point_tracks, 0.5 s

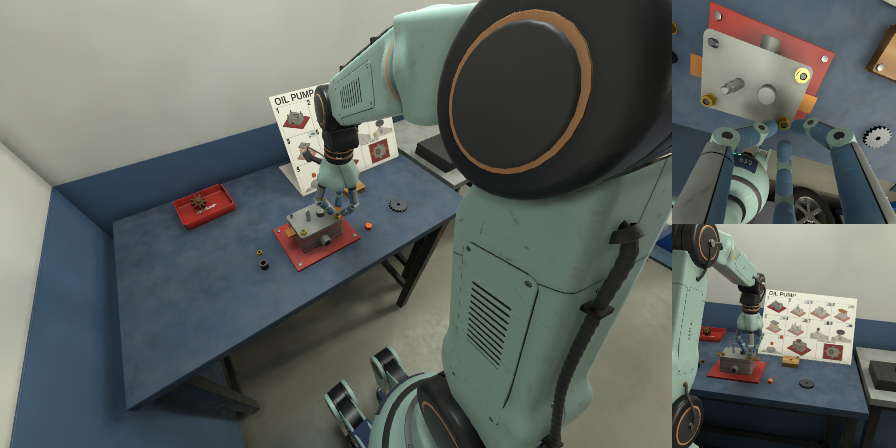R 4 -41 617, -1 65 76, 93 -28 25, 19, tips 0 -18 147, 16 8 146, -15 9 146. Camera 554, 0 -65 -76
0: (337.4, 167.5, 0.527)
1: (329.4, 208.9, 0.612)
2: (343.8, 204.8, 0.622)
3: (0.000, -0.018, 0.147)
4: (0.016, 0.008, 0.146)
5: (-0.015, 0.009, 0.146)

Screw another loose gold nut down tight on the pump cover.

0: (337.3, 174.9, 0.542)
1: (335.7, 218.1, 0.619)
2: (337.5, 206.6, 0.646)
